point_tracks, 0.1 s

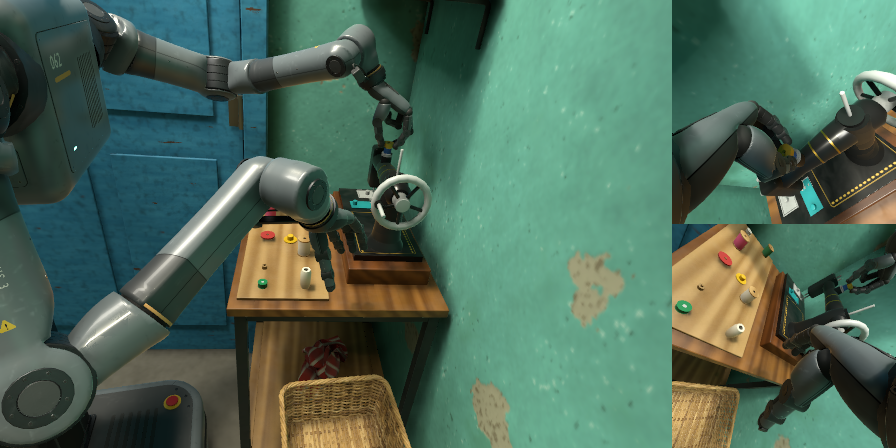R 5 73 699, 25 87 42, 26 -48 84, 96, tips 17 -13 122, 29 106 123, 6 107 125, -18 107 121. L 125 -193 904, -10 85 51, -99 -7 -8, 17, tips 18 -29 123, 25 -62 124, 6 -63 123, -13 -41 60. Base. Camera 548, 10 -86 -50
0: (320.5, 204.0, 0.648)
1: (329.2, 282.5, 0.650)
2: (345.2, 246.3, 0.747)
3: (0.017, -0.013, 0.122)
4: (0.029, 0.106, 0.123)
5: (0.006, 0.107, 0.125)
6: (-0.018, 0.107, 0.121)
10: (397.9, 88.1, 0.843)
11: (380.6, 140.2, 0.903)
12: (396.0, 141.6, 0.906)
13: (0.018, -0.029, 0.123)
14: (0.025, -0.062, 0.124)
15: (0.006, -0.063, 0.123)
16: (-0.013, -0.041, 0.060)
base: (0.000, 0.000, 0.000)

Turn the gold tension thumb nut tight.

0: (320.9, 204.0, 0.649)
1: (329.5, 282.5, 0.651)
2: (345.5, 246.4, 0.748)
4: (0.029, 0.106, 0.124)
10: (397.8, 88.0, 0.846)
11: (383.9, 139.6, 0.910)
12: (392.6, 141.8, 0.903)
13: (0.017, -0.043, 0.119)
14: (0.025, -0.058, 0.123)
15: (0.006, -0.058, 0.122)
16: (-0.013, -0.042, 0.057)
